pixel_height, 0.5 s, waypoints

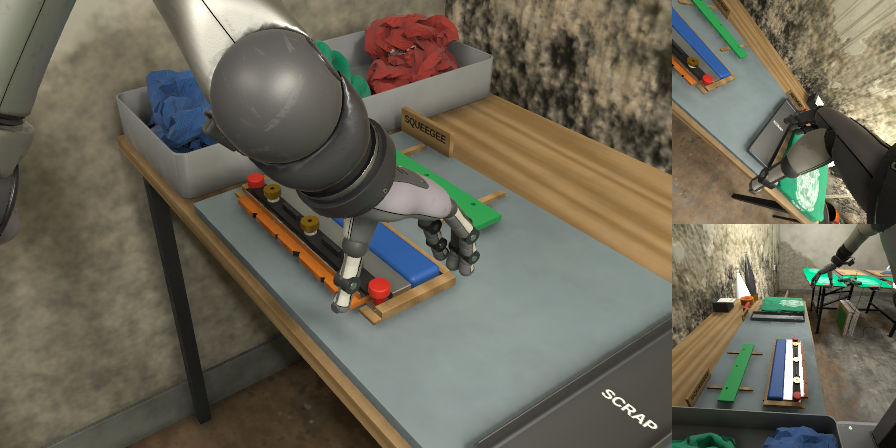R 36 325 403, -1 100 0, 83 0 56, 81, tips 13 -10 103, 18 89 104, 3 90 105, -11 90 102. Base. Camera 582, -2 57 82, 100 3 0

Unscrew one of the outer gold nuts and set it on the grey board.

R390271259500500499500 B499503499
